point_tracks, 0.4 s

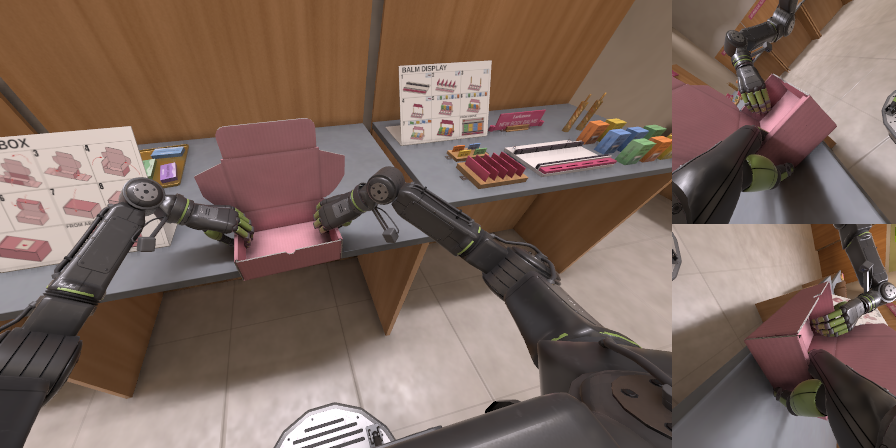R -6 5 673, -8 21 97, -95 29 -14, 3, tips 21 50 122, 21 68 124, 4 67 124, -13 66 121, -28 67 109. L -256 52 625, 12 59 80, -98 21 0, 3, tips 19 -50 123, 21 -69 124, 5 -68 124, -13 -67 121, -27 -70 109. Base. Camera 1356, 0 -70 -71
0: (336.5, 214.5, 0.557)
1: (336.7, 223.7, 0.675)
2: (328.9, 226.2, 0.672)
3: (0.021, 0.050, 0.122)
4: (0.021, 0.068, 0.124)
5: (0.004, 0.067, 0.124)
6: (-0.013, 0.066, 0.121)
7: (-0.028, 0.067, 0.109)
10: (211.9, 214.6, 0.529)
11: (232.0, 244.0, 0.625)
12: (240.7, 242.1, 0.625)
13: (0.019, -0.050, 0.123)
14: (0.021, -0.069, 0.124)
15: (0.005, -0.068, 0.124)
16: (-0.013, -0.067, 0.121)
17: (-0.027, -0.070, 0.109)
base: (0.000, 0.000, 0.000)

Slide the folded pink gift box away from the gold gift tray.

0: (336.4, 216.8, 0.563)
1: (336.9, 226.2, 0.681)
2: (330.1, 228.3, 0.678)
3: (0.021, 0.078, 0.105)
4: (0.021, 0.054, 0.121)
5: (0.005, 0.060, 0.122)
6: (-0.012, 0.062, 0.120)
10: (210.7, 225.8, 0.521)
11: (232.8, 240.8, 0.634)
12: (240.2, 239.5, 0.634)
13: (0.022, -0.078, 0.107)
14: (0.021, -0.057, 0.121)
15: (0.004, -0.062, 0.122)
16: (-0.013, -0.066, 0.121)
17: (-0.028, -0.070, 0.109)
